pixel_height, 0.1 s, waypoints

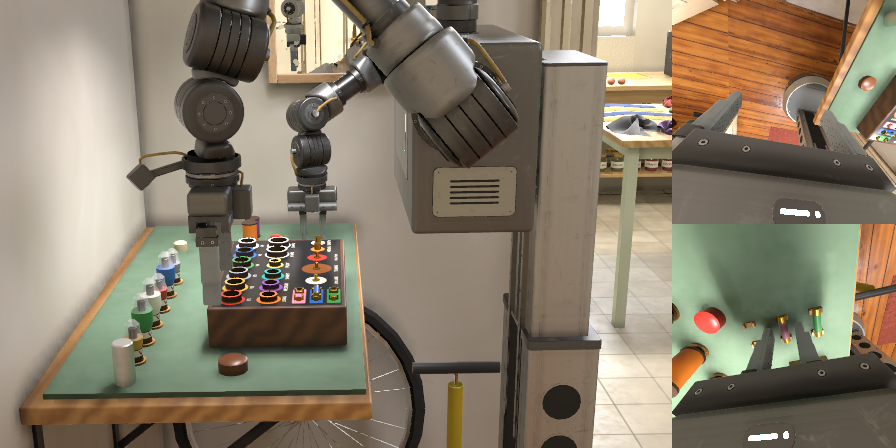R -61 611 1930, 0 100 0, 100 0 0, 30. L -151 370 1022, 0 100 0, -1 0 100, 110. Base. Camera 644, 0 29 96, 100 2 0

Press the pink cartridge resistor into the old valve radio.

R313241027500500501500 L217276273 B500500500
